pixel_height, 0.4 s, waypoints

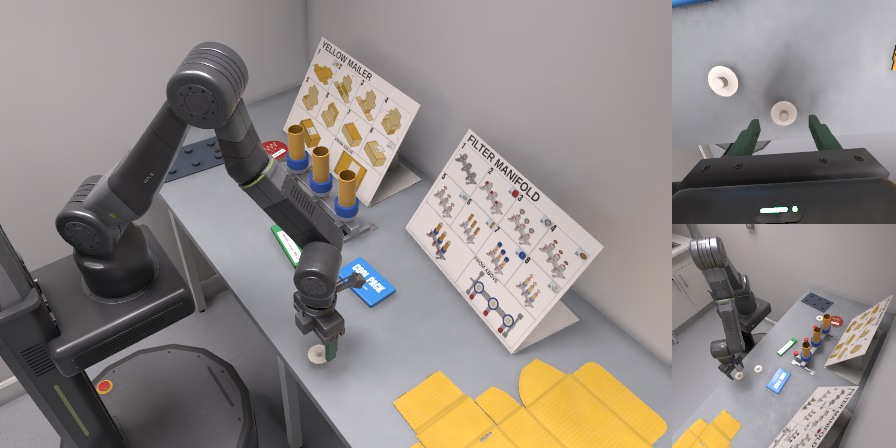R -31 1030 679, -1 100 0, 59 1 -81, 70. Base. Camera 1087, 0 71 70, 100 0 0

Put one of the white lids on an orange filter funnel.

R318342054499500499500 B500500500
